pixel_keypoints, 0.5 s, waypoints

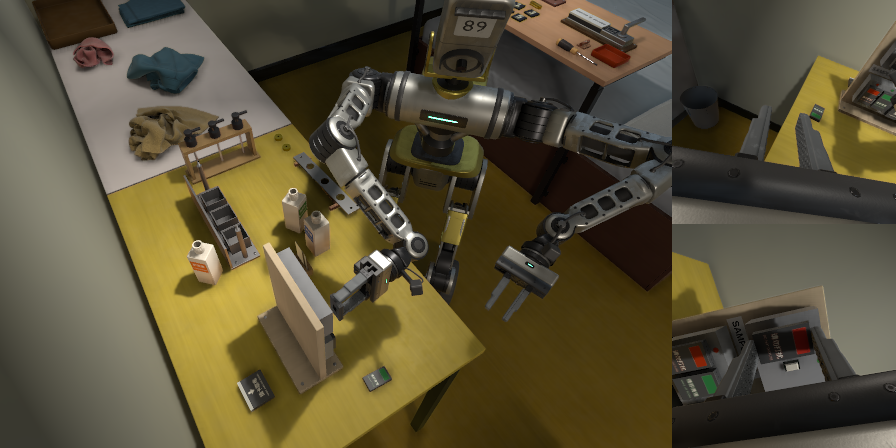R 9 161 864, -75 53 -41, 0 -61 -79, 57. L 329 173 874, -62 78 -13, -75 -52 41, 28. Base. Camera 995, 0 -62 -79

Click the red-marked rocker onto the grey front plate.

R539573496496636490496612499 B500500500
